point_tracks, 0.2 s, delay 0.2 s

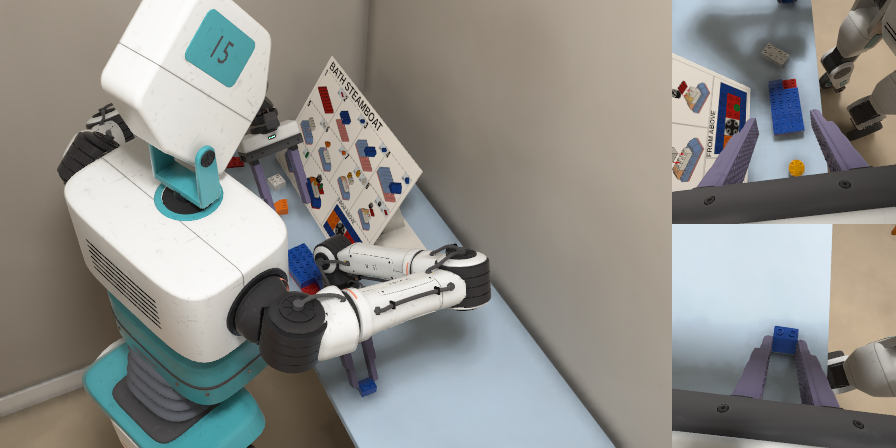R 52 298 1627, 22 93 29, -91 30 -30, 31. L -99 -41 1759, 27 92 30, -86 37 -36, 69. Base. Camera 1433, 2 -67 -74
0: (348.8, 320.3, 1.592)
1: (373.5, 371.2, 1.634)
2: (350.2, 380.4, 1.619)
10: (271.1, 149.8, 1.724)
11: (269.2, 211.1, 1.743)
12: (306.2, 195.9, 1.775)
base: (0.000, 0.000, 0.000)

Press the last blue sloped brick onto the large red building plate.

0: (352.5, 301.3, 1.605)
1: (363.2, 358.4, 1.638)
2: (342.3, 359.1, 1.636)
10: (271.3, 149.8, 1.724)
11: (269.3, 211.2, 1.743)
12: (306.3, 195.9, 1.775)
